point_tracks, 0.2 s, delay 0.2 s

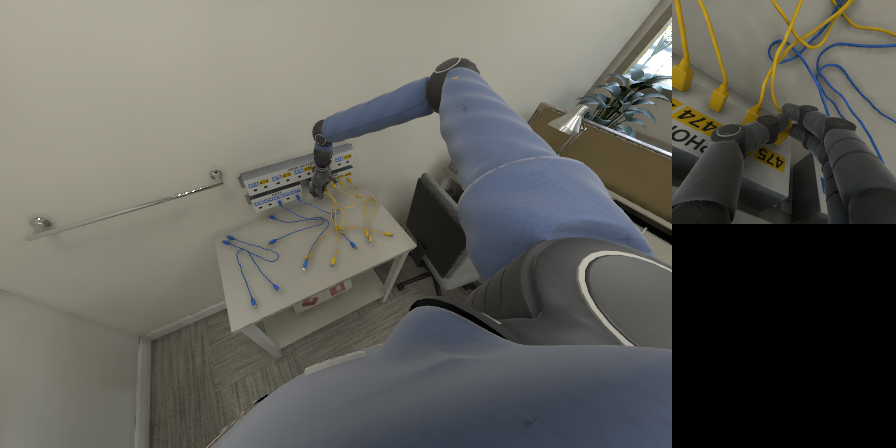R -77 -159 1133, -9 48 87, -54 71 -45, 0, tips 0 -4 174, 15 6 177, -15 17 179. Base. Head -27 51. Camera 912, 0 -63 -78
0: (320.7, 175.7, 1.028)
1: (321.0, 190.2, 1.137)
2: (318.7, 192.8, 1.128)
3: (0.000, -0.004, 0.174)
4: (0.015, 0.006, 0.177)
5: (-0.015, 0.017, 0.179)
base: (0.000, 0.000, 0.000)
head: (-0.470, 0.889)

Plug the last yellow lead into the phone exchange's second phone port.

0: (320.4, 175.4, 1.029)
1: (320.7, 189.7, 1.138)
2: (318.4, 192.3, 1.130)
3: (0.000, 0.004, 0.168)
4: (0.015, -0.002, 0.172)
5: (-0.015, -0.001, 0.171)
base: (0.000, 0.000, 0.001)
